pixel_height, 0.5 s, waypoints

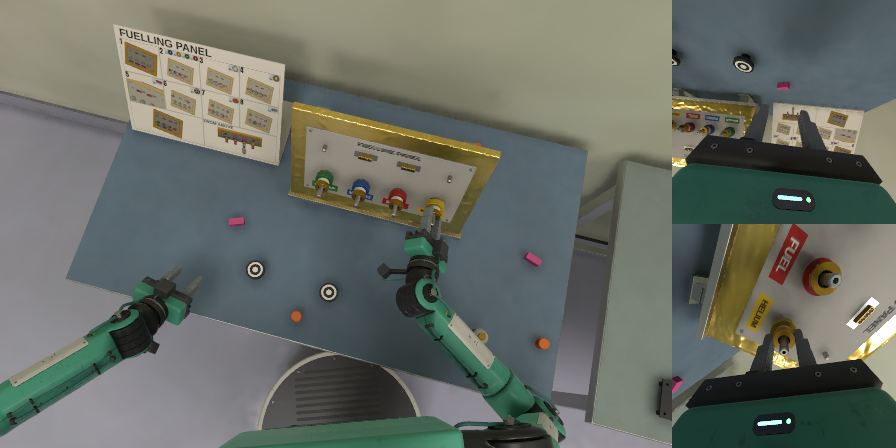R 219 1143 324, 25 31 92, -57 -72 39, 30. L -336 1163 190, 30 71 64, -90 -1 43, 44. Base. Camera 1324, 0 97 26, 100 0 0

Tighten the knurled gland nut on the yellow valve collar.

R431217180509511534470 L186276160
